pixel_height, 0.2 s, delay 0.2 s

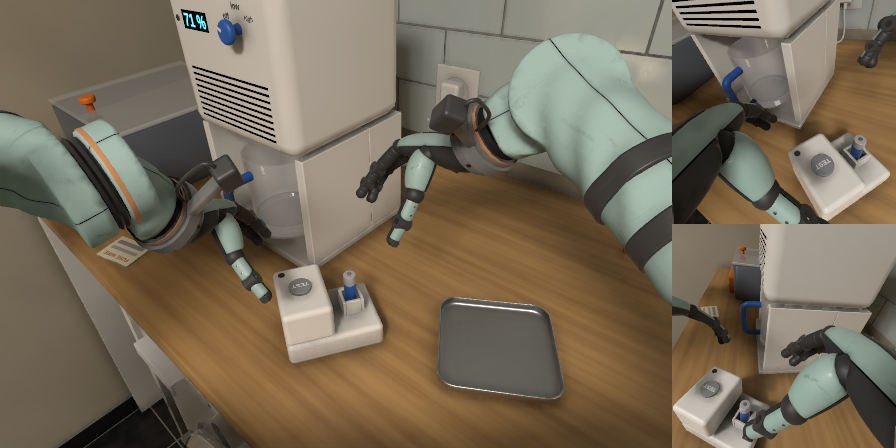R 27 270 402, -56 82 -15, -25 0 97, 75, tips 13 -5 105, 18 83 106, 3 83 105. L -97 314 380, 52 85 -4, 16 -15 -98, 81, tips 13 22 97, 18 -100 97, 3 -102 98. Camera 425, -4 57 82, 100 7 0

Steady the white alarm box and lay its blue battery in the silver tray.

R379213151500500500482t500511500i500489500m500489500 L270269101500500500500t500495503i500503503m500506504
